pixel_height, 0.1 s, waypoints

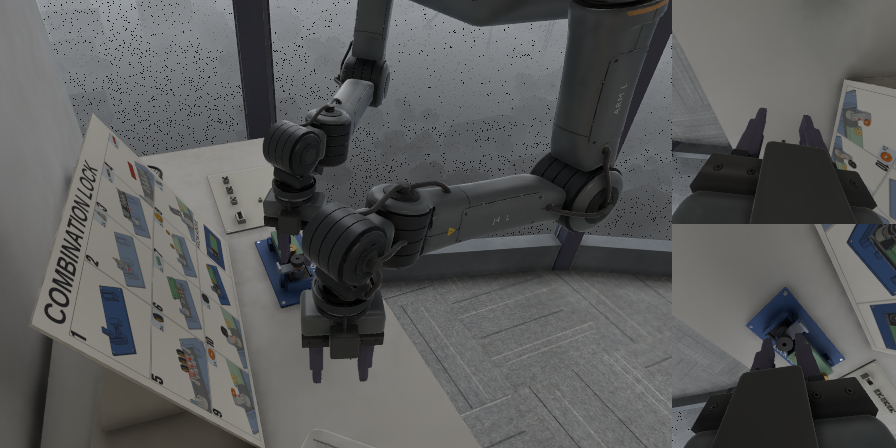R -60 526 614, 0 100 -1, -99 0 17, 31. L 13 505 364, 0 100 0, -100 0 -6, 49. Base. Camera 595, 1 60 80, 100 -2 0

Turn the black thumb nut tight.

R296254070500499500501 L339367090 B500501500
